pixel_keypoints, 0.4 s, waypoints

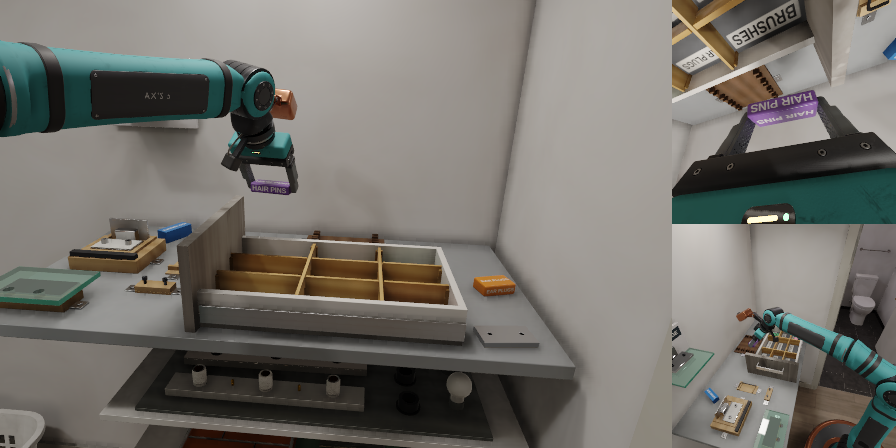R -132 -84 883, 10 63 77, -97 -11 21, 85. Base. Camera 398, 3 -95 -32

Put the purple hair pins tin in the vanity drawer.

R418473389455538411403532394 B500500500
